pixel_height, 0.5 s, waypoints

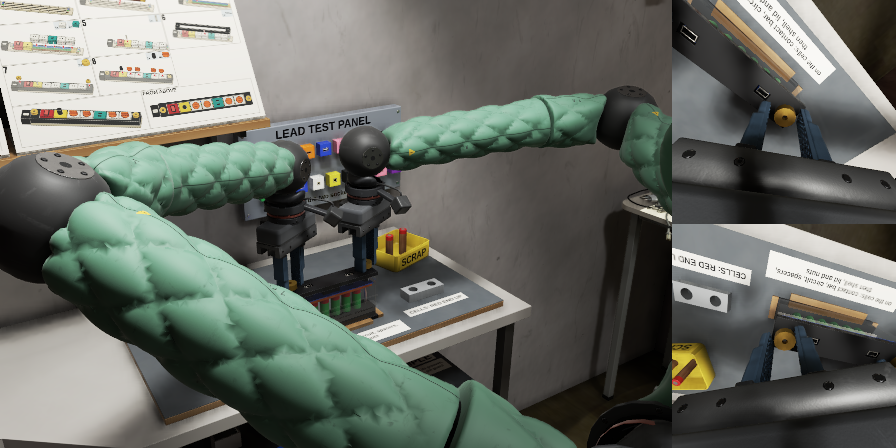R 40 528 1082, 0 100 0, -54 0 -84, 27. L -93 528 1005, 0 100 0, -52 0 -86, 33. Camera 656, -1 39 92, 100 3 0

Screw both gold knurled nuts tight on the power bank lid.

R364260128501522500492 L289282128500522501486
